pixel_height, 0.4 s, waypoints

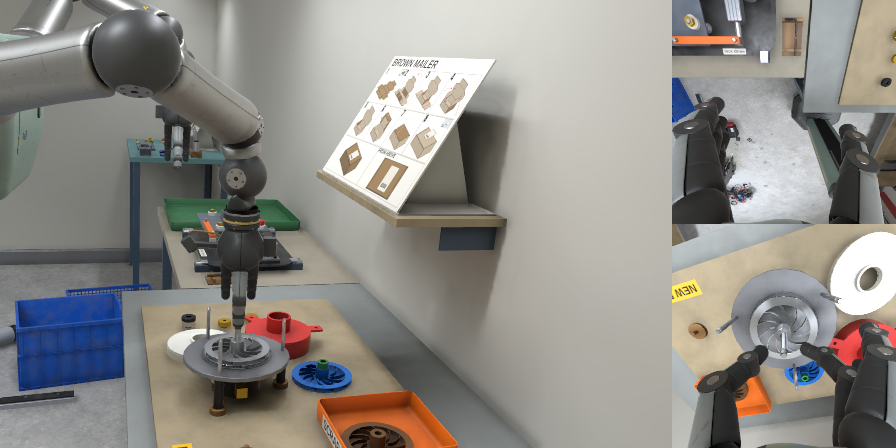R -132 416 1042, 1 100 0, -14 0 99, 36, tips 0 -28 145, 23 87 140, 0 27 146, -23 88 140. L -376 259 1629, 0 100 0, 24 0 -97, 126, tips 0 76 145, 23 -74 147, 0 -74 147, -23 -74 147. Base. Camera 572, 2 23 97, 100 -8 0

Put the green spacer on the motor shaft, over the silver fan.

R276299171500513500519t500490500i500515489m500509500r500513490 L176159312500500500500 B500500500
